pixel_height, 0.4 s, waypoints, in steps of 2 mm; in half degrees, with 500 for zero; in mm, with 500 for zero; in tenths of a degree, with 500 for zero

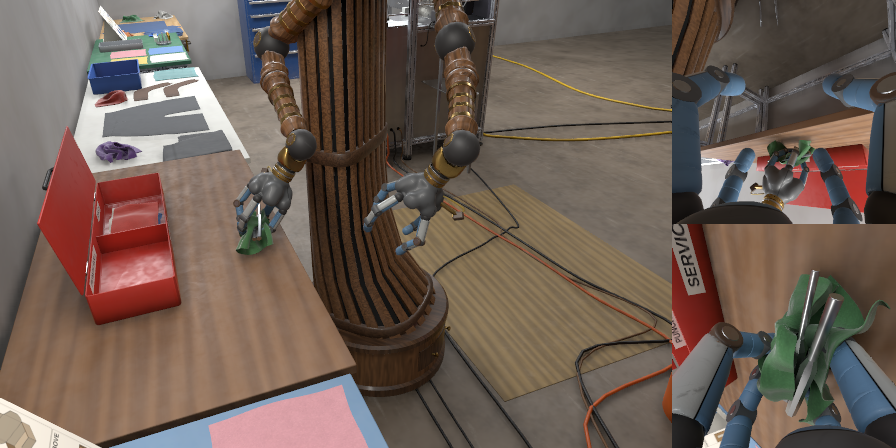R -271 705 1174, -58 79 -21, 76 43 -48, 8, tips 0 -16 174, 10 1 172, 1 12 173, -13 -2 174. L 115 667 1104, -55 82 16, 36 40 -84, 119, tips 0 70 179, 70 0 179, 0 -69 179, -69 0 179. Base. Camera 1599, -2 51 86, 100 3 0

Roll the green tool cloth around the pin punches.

R243232444504500487492t500511493i487499491m499485491r516502489 L388227466500499500501t500500500i500500500m500500500r500500500 B500500500
